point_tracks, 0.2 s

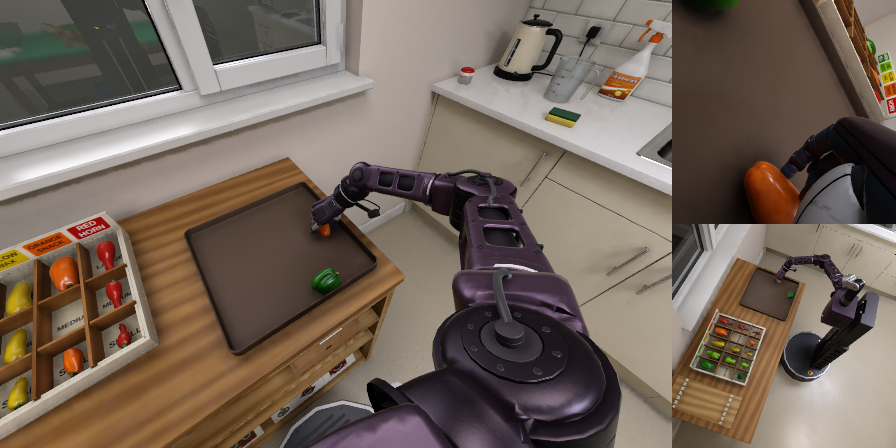R -36 9 733, -16 41 90, -87 37 -32, 36, tips 12 6 104, 13 72 106, 5 37 62, -8 34 55, -18 33 50. Base. Head -34 49. Camera 582, 0 -66 -75
0: (328.1, 206.3, 0.625)
1: (331.1, 222.4, 0.742)
2: (313.7, 229.8, 0.724)
3: (0.012, 0.006, 0.104)
4: (0.013, 0.072, 0.106)
5: (0.005, 0.037, 0.062)
6: (-0.008, 0.034, 0.055)
7: (-0.018, 0.033, 0.050)
base: (0.000, 0.000, 0.000)
head: (-0.600, 0.851)

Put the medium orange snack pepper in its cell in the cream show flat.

0: (327.8, 206.2, 0.625)
1: (330.9, 222.4, 0.742)
2: (313.6, 229.7, 0.724)
3: (0.013, 0.006, 0.104)
4: (0.013, 0.073, 0.105)
6: (-0.008, 0.034, 0.054)
7: (-0.018, 0.033, 0.049)
